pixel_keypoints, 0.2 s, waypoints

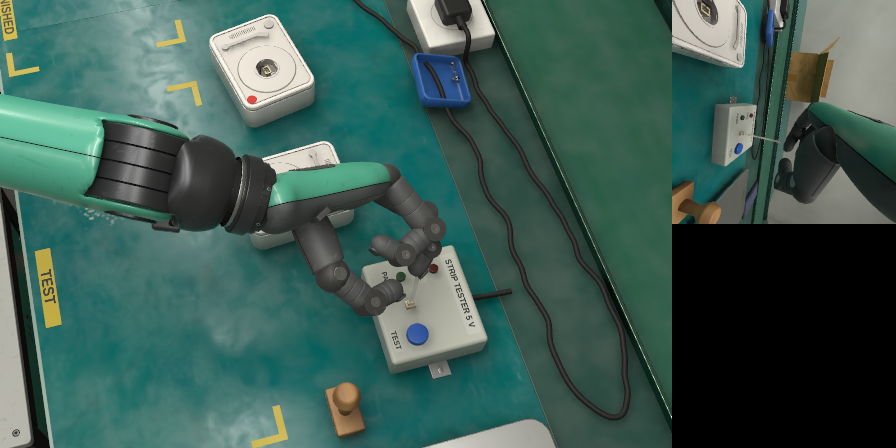R 70 57 832, 62 76 18, 68 -64 35, 4, tips 24 40 133, 27 76 135, 8 54 93. Camera 1656, 3 -46 -89

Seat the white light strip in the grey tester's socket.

R493444505t500500500i500500500m500500500
